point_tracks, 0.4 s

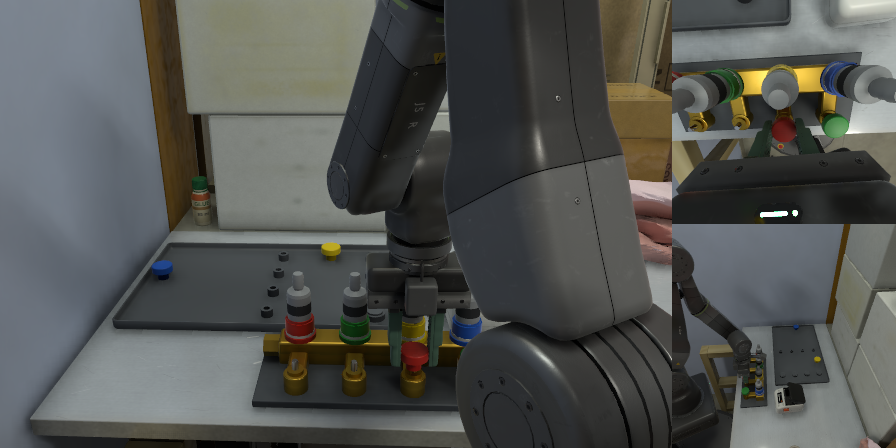R 91 151 701, 1 92 39, 100 -1 -2, 31. Base. Camera 1228, -1 -92 -39
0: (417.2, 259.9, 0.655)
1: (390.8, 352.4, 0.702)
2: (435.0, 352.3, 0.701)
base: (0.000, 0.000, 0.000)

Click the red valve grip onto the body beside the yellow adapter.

0: (417.7, 259.2, 0.654)
1: (395.3, 351.6, 0.701)
2: (431.3, 351.5, 0.700)
